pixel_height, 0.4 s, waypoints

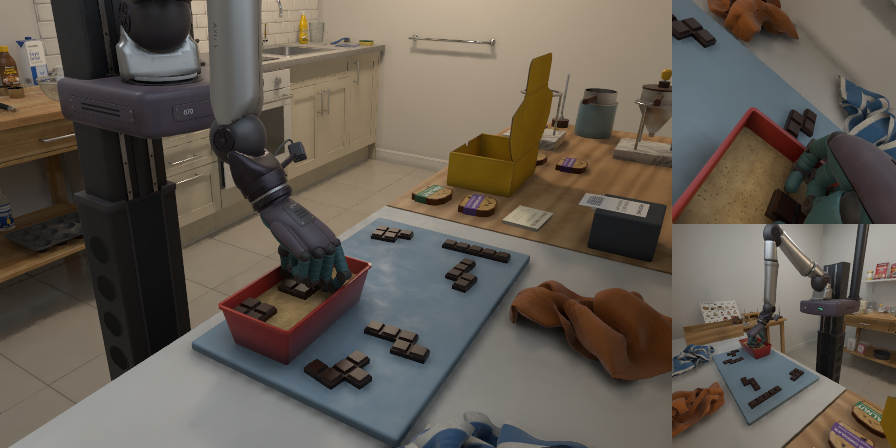R -29 398 671, -2 100 0, 85 1 -52, 15, tips 17 26 107, 18 68 108, 6 44 68, -10 41 58, -22 40 53. Base. Camera 450, 0 40 92, 100 -1 0

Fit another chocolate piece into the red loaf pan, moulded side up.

R313267089500500500501t500500500i500499500m500500506r500499507l500499506 B500500500
